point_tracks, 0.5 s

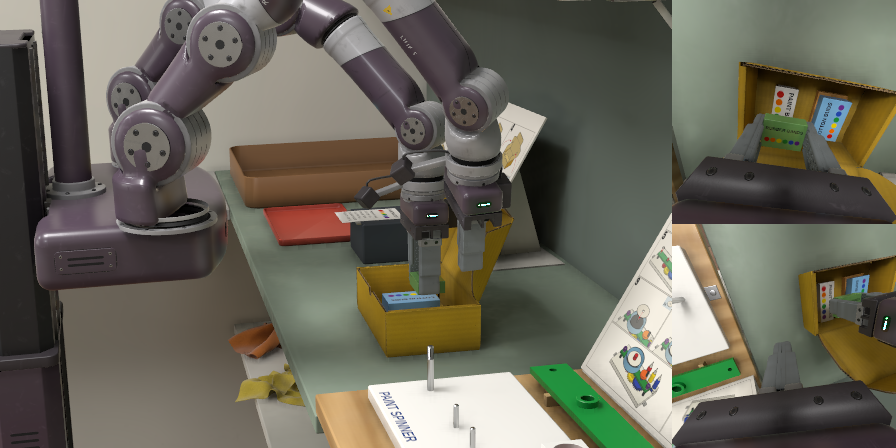R 173 45 1444, 3 86 51, -18 -49 85, 0. L 127 80 1617, 2 96 27, -16 -26 95, 52. Base. Camera 584, -2 -97 -26
0: (472.0, 176.0, 1.383)
1: (471.5, 262.2, 1.435)
2: (467.1, 254.1, 1.452)
10: (422.8, 197.6, 1.585)
11: (417.1, 270.6, 1.652)
12: (429.0, 286.0, 1.583)
base: (0.000, 0.000, 0.000)

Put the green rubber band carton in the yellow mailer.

0: (472.0, 176.0, 1.383)
1: (471.9, 263.1, 1.433)
2: (466.6, 253.2, 1.454)
10: (426.2, 222.0, 1.596)
11: (421.1, 294.6, 1.658)
12: (431.5, 308.8, 1.598)
